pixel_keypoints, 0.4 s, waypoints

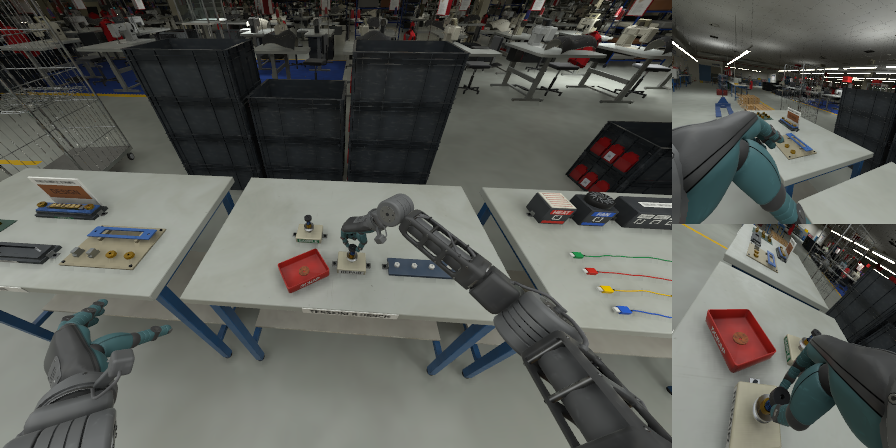R 54 73 752, 0 71 71, -86 -36 36, 11, tips 14 28 124, 15 64 125, 7 44 65, -10 41 57. L -357 166 399, -5 -4 100, 93 37 6, 96, tips 15 12 123, 21 -106 124, 4 -106 125, -13 -107 122. Base. Head -19 45. Camera 690, 0 -71 -71

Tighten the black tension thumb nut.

R517493500518535500513529500t503520494i504478492m500501498r500502498 L214706500 B500500500 E500500
